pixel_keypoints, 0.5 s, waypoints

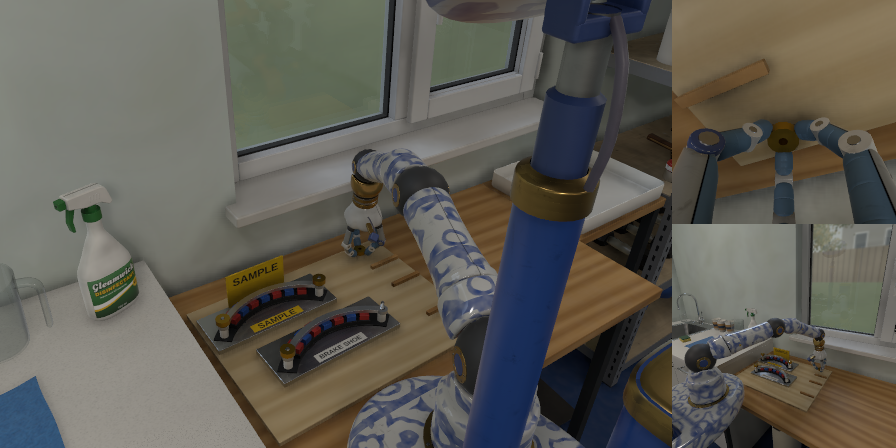R 59 61 1498, -5 76 65, -95 -23 19, 24, tips 0 -21 146, 17 10 146, -17 10 146. Base. Camera 905, 1 -83 -55

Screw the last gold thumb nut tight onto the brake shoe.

R529470480530528482518526478t500512495i484491492m514492492 B500500500
